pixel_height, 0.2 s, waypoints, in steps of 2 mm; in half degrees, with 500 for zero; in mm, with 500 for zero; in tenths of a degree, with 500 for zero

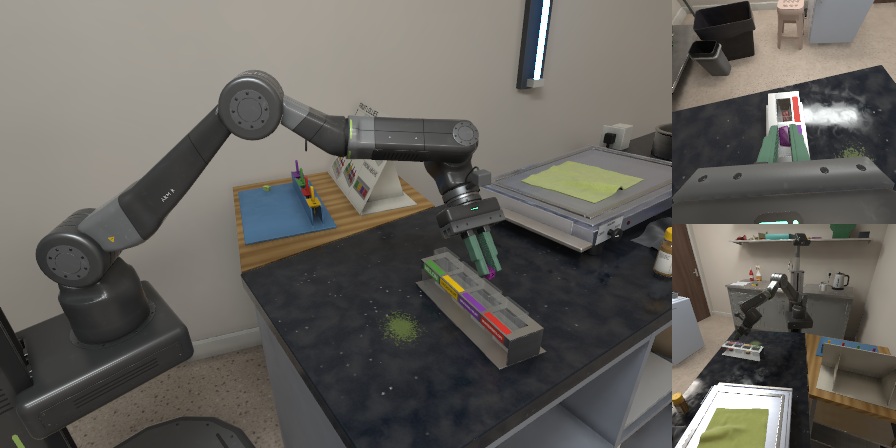R 243 433 642, 22 76 -62, -94 0 -34, 15. Base. Camera 1366, -4 45 89, 100 8 0

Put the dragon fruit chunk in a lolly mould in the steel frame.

R489270463500500500497 B500500500
